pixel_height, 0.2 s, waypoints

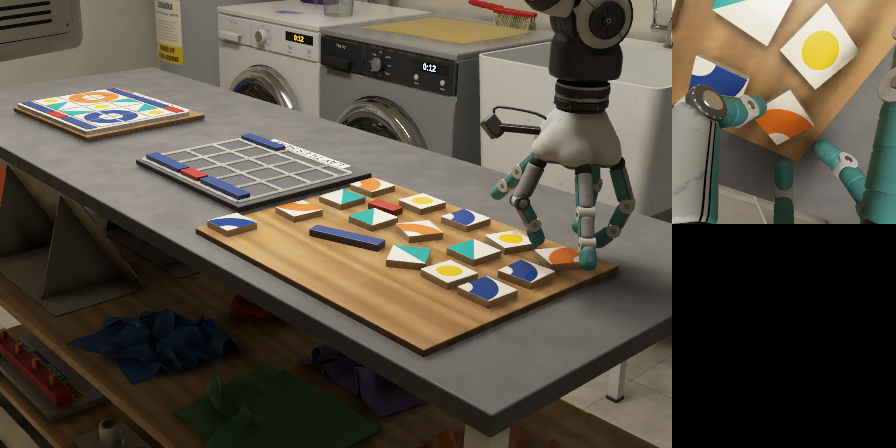R 277 386 992, 0 100 0, 96 0 27, 58, tips 0 -37 147, 112 -37 129, 22 30 146, -22 30 146, -107 -35 135. Base. Camera 436, 0 36 93, 100 -1 0

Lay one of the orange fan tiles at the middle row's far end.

R565233046500501500501t500500500i500501501m500500500r500500500l497499497
